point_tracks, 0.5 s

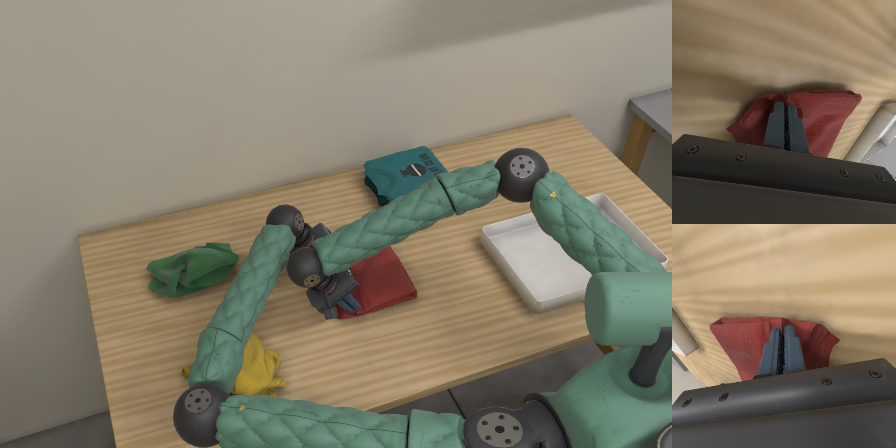R 40 195 1775, 50 48 72, -79 60 15, 4. L -13 99 1879, 50 48 71, 79 -60 -15, 3. Base. Camera 1389, -1 -73 -68
0: (326.2, 283.6, 1.689)
1: (356.0, 302.1, 1.773)
2: (347.9, 308.1, 1.777)
10: (304.4, 240.2, 1.793)
11: (333.5, 259.8, 1.877)
12: (326.4, 265.1, 1.881)
base: (0.000, 0.000, 0.000)

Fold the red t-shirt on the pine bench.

0: (326.3, 283.3, 1.690)
1: (362.8, 297.0, 1.772)
2: (341.3, 312.7, 1.781)
10: (304.5, 240.1, 1.794)
11: (339.8, 255.0, 1.875)
12: (320.2, 269.7, 1.884)
